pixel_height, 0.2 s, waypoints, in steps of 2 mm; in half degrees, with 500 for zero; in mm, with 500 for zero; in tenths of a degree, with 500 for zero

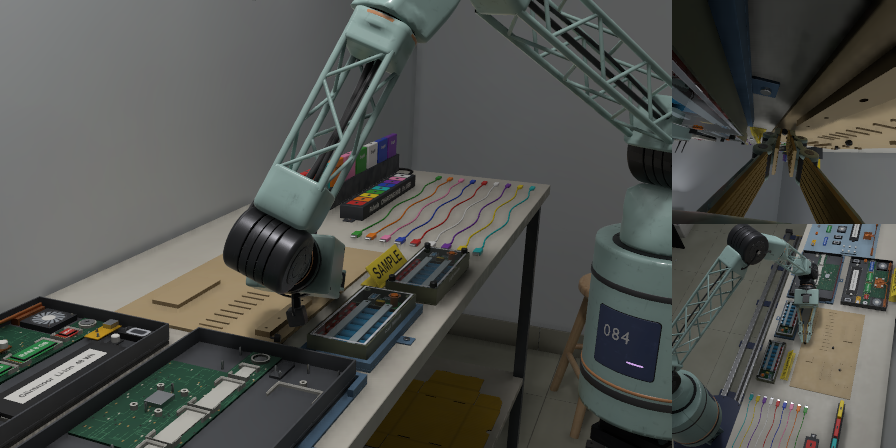R -5 449 1219, 21 43 88, -97 0 24, 11. Base. Camera 1299, 1 28 96, 100 -2 0

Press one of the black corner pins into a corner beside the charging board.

R327279425500500500489 B500500500
